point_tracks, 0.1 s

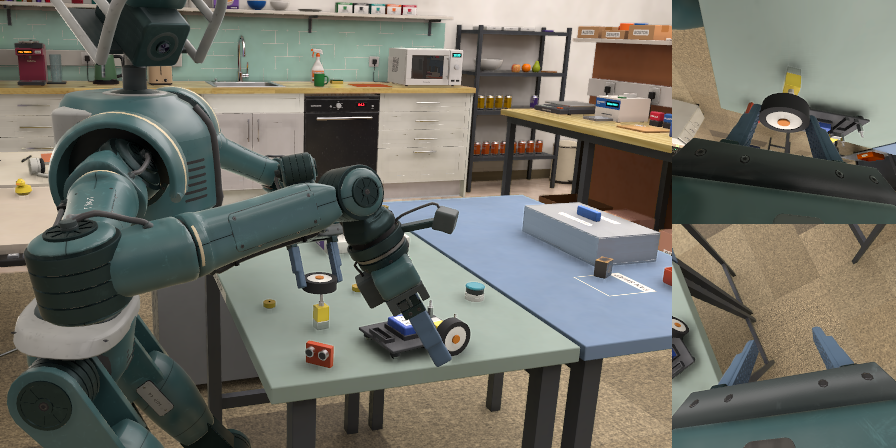R 116 139 853, 49 83 27, 7 26 -96, 76. L -30 99 1276, 20 96 -20, 89 -10 44, 62. Base. Camera 535, 3 -96 -27
0: (384.7, 256.5, 0.821)
1: (423.1, 321.6, 0.899)
2: (439.4, 355.0, 0.807)
10: (305.7, 214.5, 1.299)
11: (338.5, 274.7, 1.293)
12: (297.8, 280.7, 1.258)
base: (0.000, 0.000, 0.000)

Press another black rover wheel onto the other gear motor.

10: (305.7, 214.4, 1.300)
11: (335.8, 275.0, 1.292)
12: (300.5, 280.2, 1.261)
